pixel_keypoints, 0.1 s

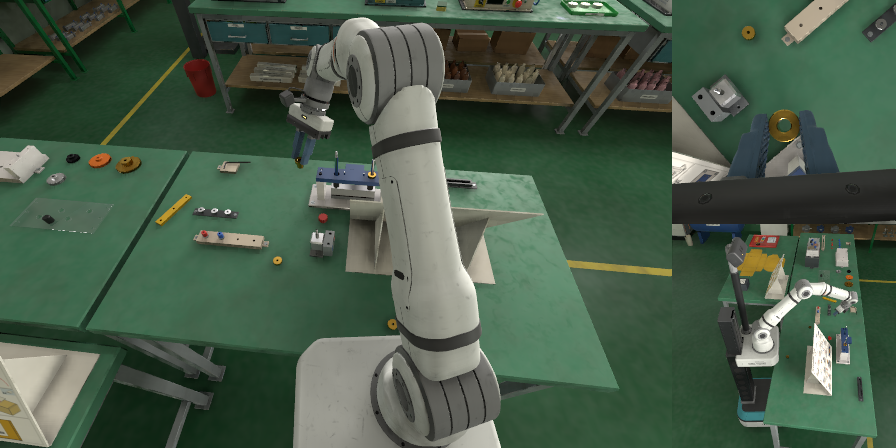R -94 -177 776, -31 80 52, -74 -54 40, 24. Base. Head -2 53. Camera 764, 0 -60 -80

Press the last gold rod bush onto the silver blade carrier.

R493310512483382516478377503 B500500500 E501500
